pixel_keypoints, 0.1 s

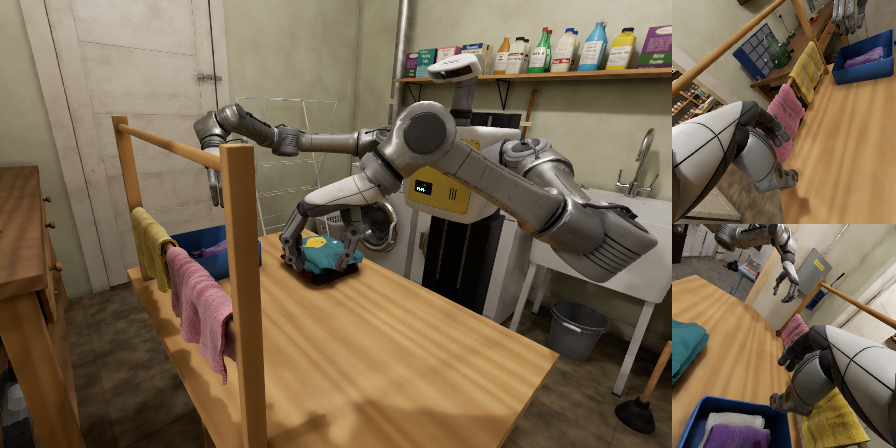R -284 -59 833, 6 99 10, 38 7 -92, 45, tips 14 21 134, 25 82 135, 6 81 135, -11 82 131. L -23 55 498, -13 93 34, 99 14 1, 45, tips 14 -20 134, 25 -81 135, 7 -82 135, -12 -82 131. Base. Camera 1252, 4 -94 -34

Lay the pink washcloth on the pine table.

R389394491393465493392464481t500500500i500499500m500500500r500500500 L495441502507556506463549495t500500500i500500500m500500500r500500500 B500500500
